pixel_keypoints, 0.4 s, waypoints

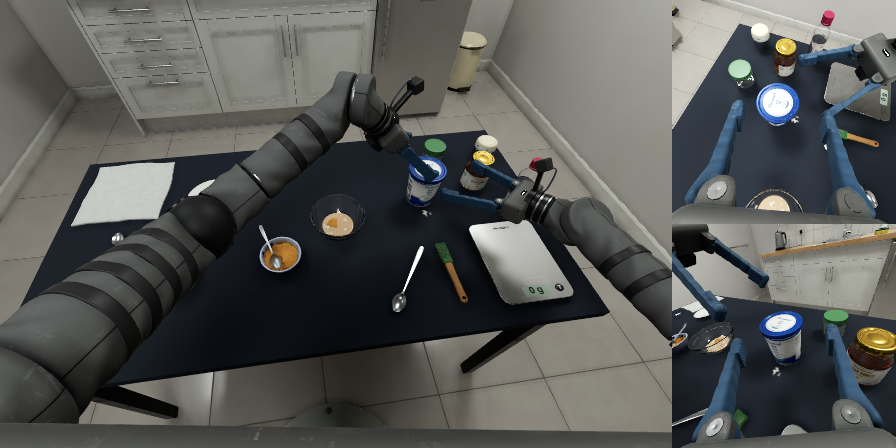R 303 -106 757, -68 -41 61, 72 -56 42, 124. L 190 -159 730, 64 24 73, 32 79 -53, 118. Camera 668, 0 -60 -80

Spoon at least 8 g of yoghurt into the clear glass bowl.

R674460500607456500639412500 L560364522602421519570369520
